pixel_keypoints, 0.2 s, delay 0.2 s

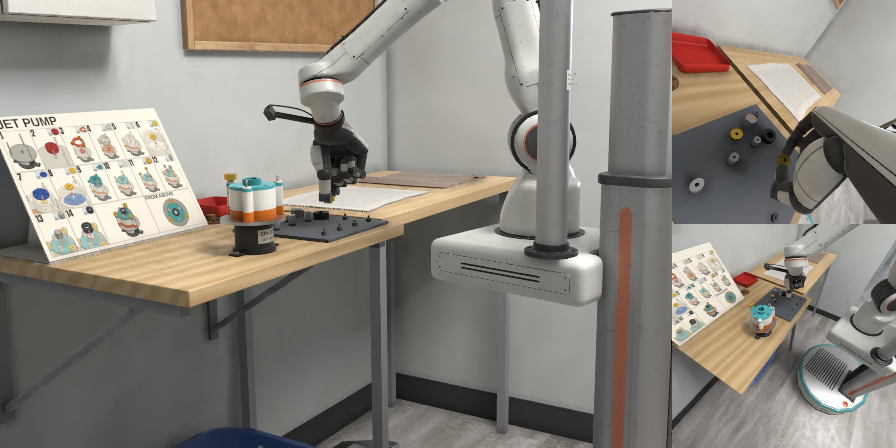R -11 -46 1771, 2 98 20, 24 -20 95, 7, tips 24 46 154, 25 85 156, 9 63 89, -14 60 80, -31 59 73. Base. Camera 1174, -2 -98 -18

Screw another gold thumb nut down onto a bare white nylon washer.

R477340461478427463478425460t501507498i501494497m500500500r500500500l501500501 B500500500
